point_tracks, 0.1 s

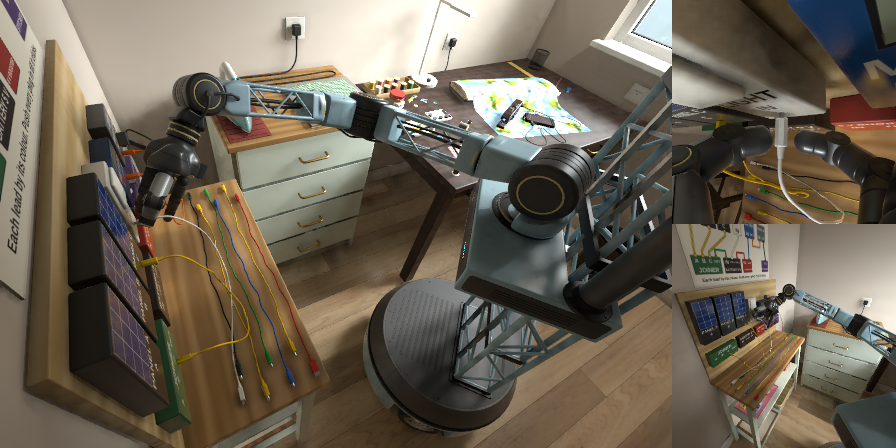R -374 -1 652, -35 93 -5, -42 -11 90, 19, tips 0 -22 158, 30 122 159, 0 20 160, -30 125 157. Base. Camera 1519, 10 -66 -75
0: (169.1, 166.3, 0.657)
1: (145.5, 223.4, 0.634)
2: (147.3, 221.2, 0.669)
3: (0.000, -0.022, 0.158)
4: (0.030, 0.122, 0.159)
5: (0.000, 0.020, 0.160)
6: (-0.030, 0.125, 0.157)
base: (0.000, 0.000, 0.000)

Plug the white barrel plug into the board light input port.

0: (169.1, 166.3, 0.657)
1: (145.7, 223.1, 0.638)
2: (147.0, 221.4, 0.665)
3: (0.000, -0.017, 0.158)
4: (0.030, 0.124, 0.157)
5: (0.000, 0.015, 0.160)
